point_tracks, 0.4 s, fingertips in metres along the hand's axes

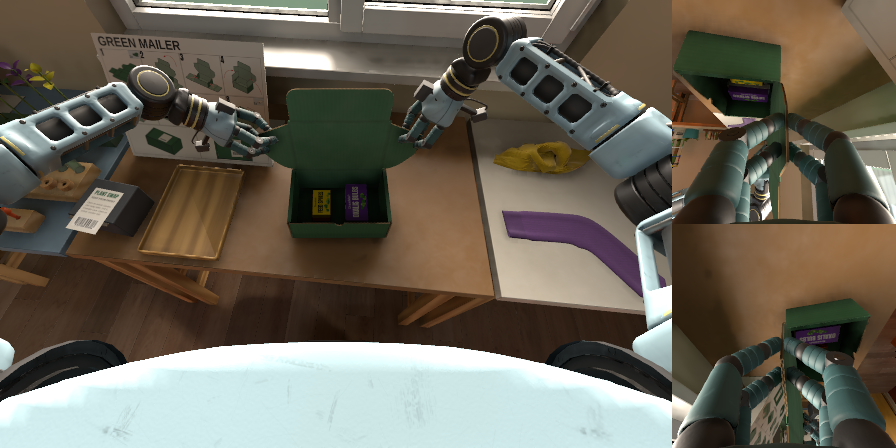R 163 -188 601, -33 39 86, -17 87 -46, 0, tips 19 -8 130, 19 6 129, -19 9 130, -19 -6 129. L -153 -183 610, 75 18 63, -18 -87 46, 0, tips 18 8 131, 19 -6 131, -19 -8 131, -19 6 130. Base. Head 0 62. Camera 1412, 0 -47 -88
0: (447.0, 94.1, 0.498)
1: (409.7, 134.1, 0.606)
2: (409.3, 140.7, 0.596)
3 thumb: (0.019, -0.008, 0.130)
4 index: (0.019, 0.006, 0.129)
5 middle: (-0.019, 0.009, 0.130)
6 ring: (-0.019, -0.006, 0.129)
10: (210.2, 118.1, 0.534)
11: (266.0, 137.4, 0.615)
12: (266.6, 144.0, 0.606)
13 thumb: (0.018, 0.008, 0.131)
14 index: (0.019, -0.006, 0.131)
15 middle: (-0.019, -0.008, 0.131)
16 ring: (-0.019, 0.006, 0.130)
base: (0.000, 0.000, 0.000)
head: (0.002, 1.082)

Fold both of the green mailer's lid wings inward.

0: (445.8, 111.5, 0.479)
1: (409.9, 143.4, 0.593)
2: (406.5, 149.9, 0.585)
3 thumb: (0.019, -0.001, 0.127)
4 index: (0.019, -0.005, 0.124)
5 middle: (-0.019, -0.005, 0.123)
6 ring: (-0.019, 0.005, 0.123)
10: (211.8, 142.1, 0.509)
11: (265.4, 148.4, 0.601)
12: (268.8, 154.8, 0.594)
13 thumb: (0.018, -0.003, 0.126)
14 index: (0.019, 0.011, 0.122)
15 middle: (-0.019, 0.007, 0.124)
16 ring: (-0.019, -0.007, 0.123)
head: (0.000, 1.081)
